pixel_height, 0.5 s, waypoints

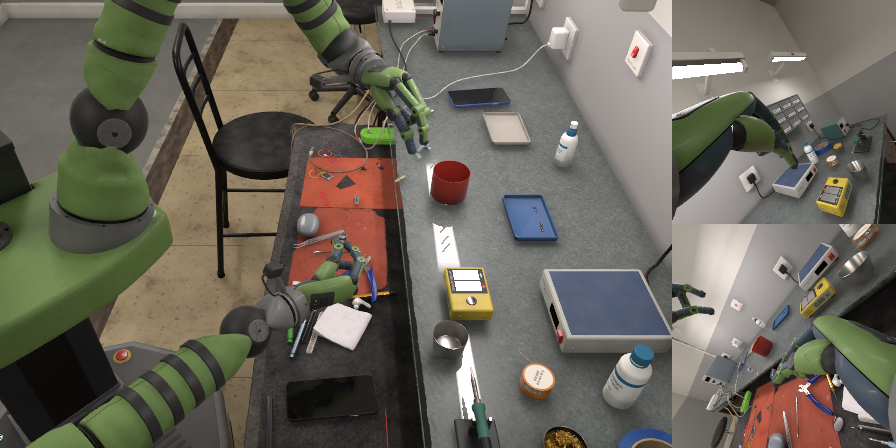R 6 739 743, 14 12 98, 98 12 -15, 0, tips 17 34 146, 16 54 144, 6 34 75. L 132 563 811, 44 65 -62, -38 76 53, 8, tips 17 -25 147, 15 -62 144, 6 -33 82. Camera 895, 0 68 73, 100 0 0

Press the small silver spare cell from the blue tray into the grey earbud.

R321242110466503498500t498502500i500498499m501500500 L419134336503492501499t499506498i500501500m499499501
